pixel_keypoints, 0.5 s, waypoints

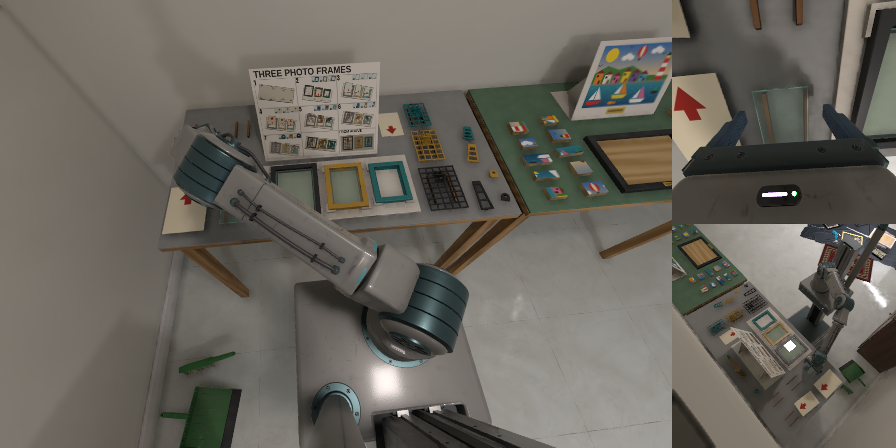R -342 -112 910, 0 46 89, 99 -9 5, 110. Base. Head -6 62. Camera 796, 0 -47 -88

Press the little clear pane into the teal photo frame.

R386424533380458529418454529 B500500500
